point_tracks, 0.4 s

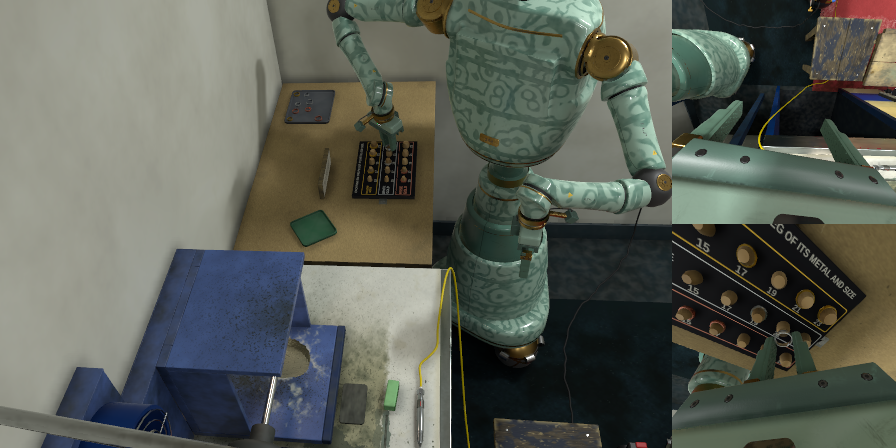R 170 -252 2027, 20 60 77, -65 -51 57, 24. L 464 75 1559, 10 69 72, -30 71 -63, 110. Base. Camera 1358, -10 -69 -72
0: (383.0, 115.5, 1.934)
1: (393.4, 146.4, 2.014)
2: (383.7, 140.3, 2.039)
10: (531.5, 219.6, 1.472)
11: (522.5, 273.9, 1.518)
12: (528.7, 234.4, 1.600)
base: (0.000, 0.000, 0.000)

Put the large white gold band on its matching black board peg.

0: (382.7, 116.7, 1.938)
1: (390.5, 145.8, 2.025)
2: (386.1, 143.0, 2.036)
10: (531.5, 219.7, 1.472)
11: (522.5, 274.0, 1.518)
12: (528.7, 234.4, 1.600)
